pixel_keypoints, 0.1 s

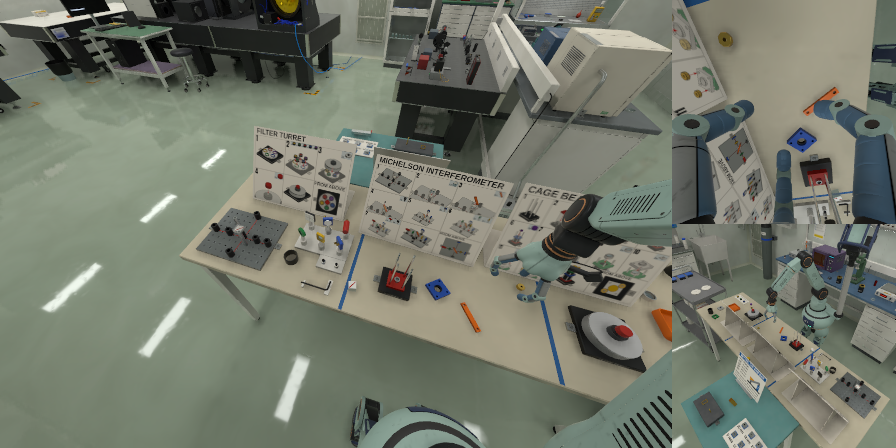R 476 149 598, 1 63 78, -88 38 -29, 71, tips 0 -44 147, 37 22 147, -38 22 146. Base. Camera 699, 0 -63 -78

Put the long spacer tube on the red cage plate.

R708547500688570502664594498t500500500i500501500m500501500 B505476501
